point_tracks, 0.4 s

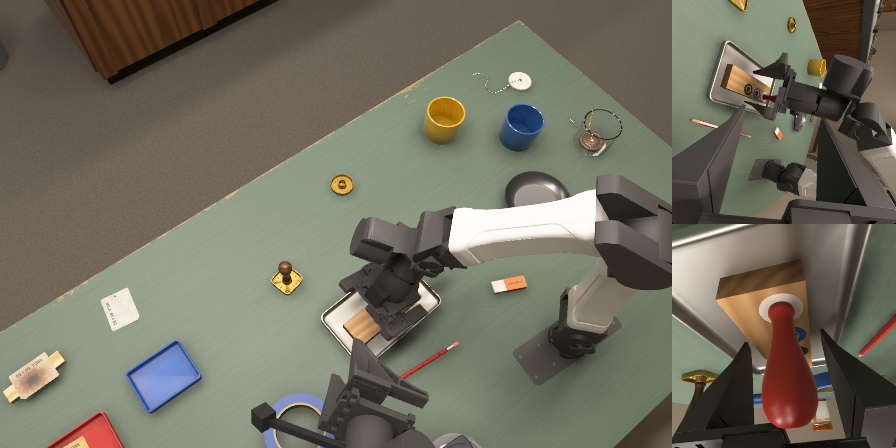R 83 147 1004, -37 65 66, 63 70 -34, 70. L 13 189 784, 13 -53 84, 38 -75 -54, 75. Camera 982, 2 -45 -89
0: (415.1, 266.4, 0.924)
1: (366.2, 288.9, 1.019)
2: (400.5, 327.9, 0.988)
10: (333.0, 437.5, 0.684)
11: (358.7, 340.3, 0.759)
12: (331.6, 384.0, 0.810)

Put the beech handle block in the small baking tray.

0: (413.5, 259.1, 0.902)
1: (361.9, 281.9, 0.995)
2: (396.6, 322.0, 0.967)
10: (332.9, 437.6, 0.684)
11: (358.6, 340.5, 0.759)
12: (331.6, 384.0, 0.810)
